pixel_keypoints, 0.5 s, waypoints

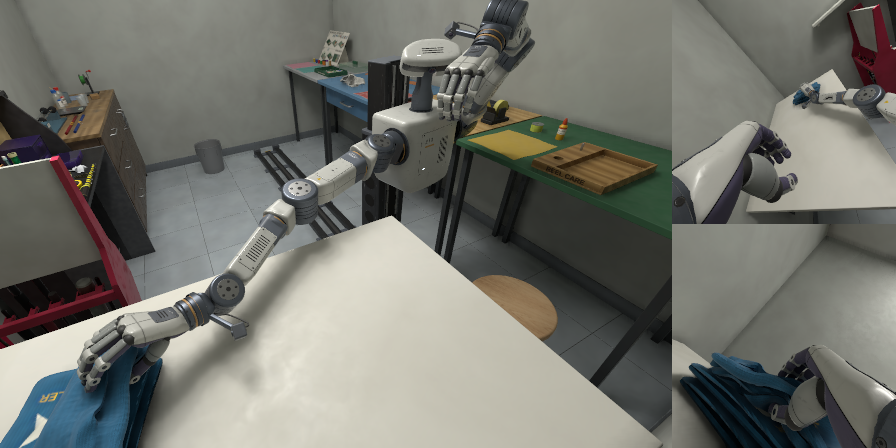R -360 250 506, -56 79 -25, -34 -50 -80, 36, tips 15 21 125, 21 71 126, 4 71 125, -13 72 122, -27 74 109. L 244 -236 687, -12 90 41, 69 -22 69, 22, tips 15 -28 124, 21 -66 125, 4 -65 125, -13 -67 121, -28 -68 109. Base. Camera 1362, -5 -81 -58

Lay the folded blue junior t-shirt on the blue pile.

R354618529320715535288706525t500497500i500505500m500505500r500505500l500505500 L628240500617335503606334497t500501500i500499500m500500500r500500500l500501500 B500500500
